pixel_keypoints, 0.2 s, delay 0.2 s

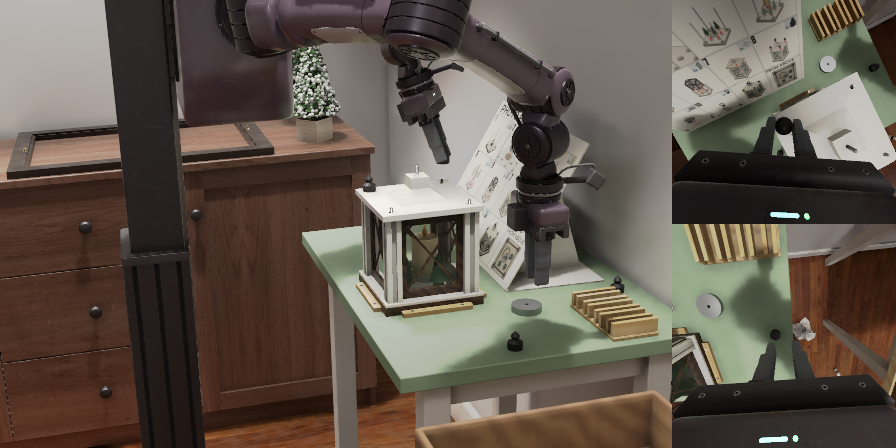R 308 76 1499, 4 95 31, 24 30 -93, 22. L 194 -130 1800, 36 91 18, -32 31 -90, 23. Base. Camera 682, -4 -95 -31

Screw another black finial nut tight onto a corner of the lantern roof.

R700462500 L581306500602398506605395495 B500500500
